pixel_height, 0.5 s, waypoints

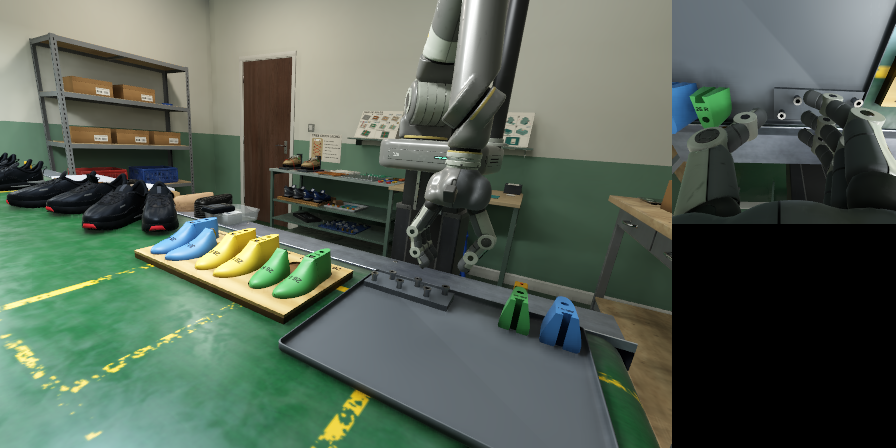R 231 207 580, -1 100 1, -85 -1 53, 46, tips 0 -36 175, 30 33 178, 0 34 178, -30 33 178. Base. Camera 317, 2 26 97, 100 -7 0

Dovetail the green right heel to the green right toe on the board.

R525272109499499499501t500500500i500500500m500500500r500500500 B500500500
